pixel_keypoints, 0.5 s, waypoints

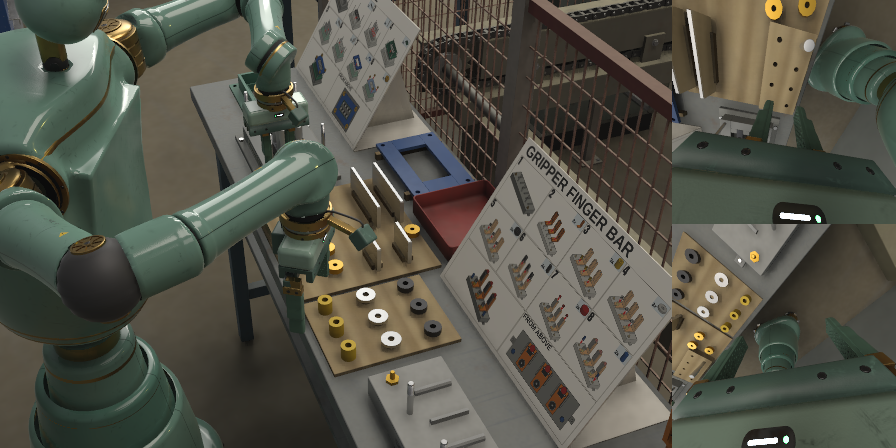R -36 100 1220, 2 80 60, -26 59 -77, 110. L -105 -122 1629, 3 79 61, -94 23 -25, 30. Base. Camera 1041, -2 -79 -61

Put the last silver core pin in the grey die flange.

R470503500486561500460652500 L442376470434464471461456471 B500500500
